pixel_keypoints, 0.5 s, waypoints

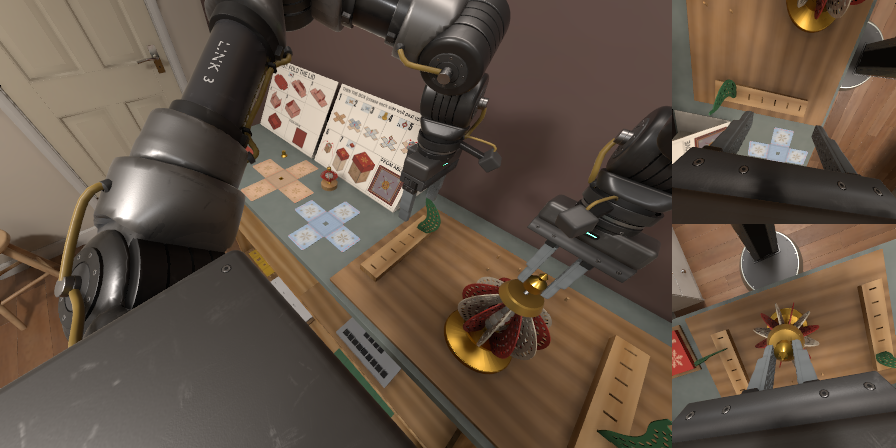R 307 87 389, -17 76 62, -60 -58 55, 24. L 169 -41 525, 0 69 72, -75 48 -46, 82. Base. Camera 594, 0 -69 -72

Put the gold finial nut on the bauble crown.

R757502526703596539689582504 L598390500 B500500500
